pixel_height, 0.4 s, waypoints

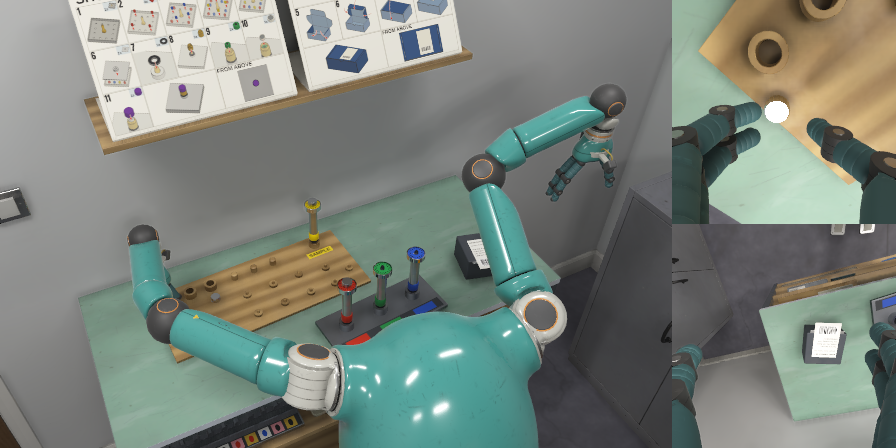R 568 970 1204, 0 100 0, -97 0 -26, 126, tips 0 -75 146, 12 74 147, -12 74 147. L -471 1309 1145, 1 100 -1, 95 -1 -31, 35, tips 0 27 145, 12 -25 146, -12 -26 147. Base. Camera 1376, -1 67 74, 100 1 0

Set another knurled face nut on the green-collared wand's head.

R580187404500500500500 L159304063500500501499t500499500i500500500m500500500 B500500500
